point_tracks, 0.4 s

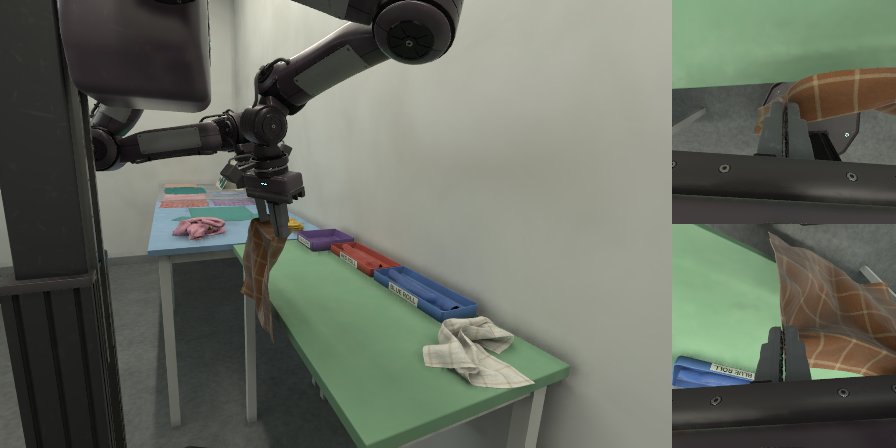R -110 14 694, 9 91 41, -83 -16 53, 2. L -177 -20 837, 15 94 29, 30 24 -93, 2. Base. Camera 365, 3 -98 -21
0: (270.9, 172.1, 0.645)
1: (284.8, 230.7, 0.688)
2: (276.5, 228.8, 0.700)
10: (251.1, 165.6, 0.802)
11: (262.6, 215.6, 0.826)
12: (261.7, 213.6, 0.847)
base: (0.000, 0.000, 0.000)

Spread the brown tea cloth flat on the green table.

0: (273.2, 196.7, 0.656)
1: (283.2, 253.7, 0.698)
2: (276.0, 251.3, 0.708)
10: (253.4, 185.1, 0.813)
11: (261.9, 234.5, 0.836)
12: (261.1, 232.4, 0.854)
